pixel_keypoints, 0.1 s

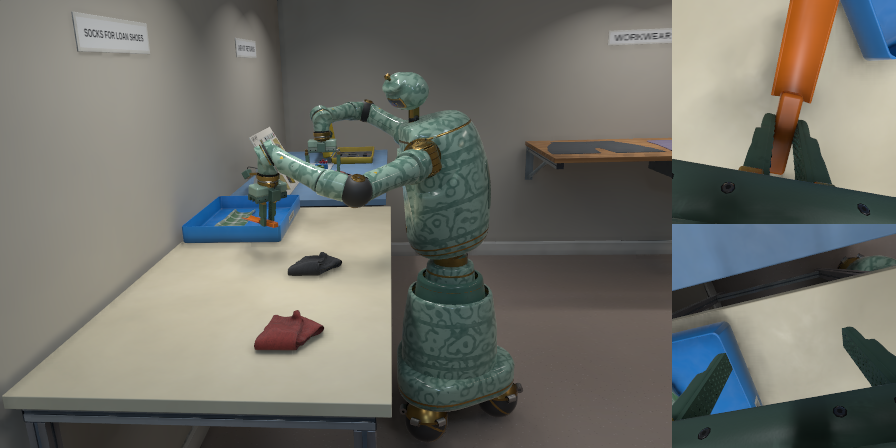R -50 -218 2268, 4 96 27, 99 -2 -10, 110. L -210 -9 1726, -6 93 37, 74 -21 64, 19. Base. Camera 566, -4 -96 -27

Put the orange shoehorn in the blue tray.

R485373500 L429436507429490503425492509 B500500500
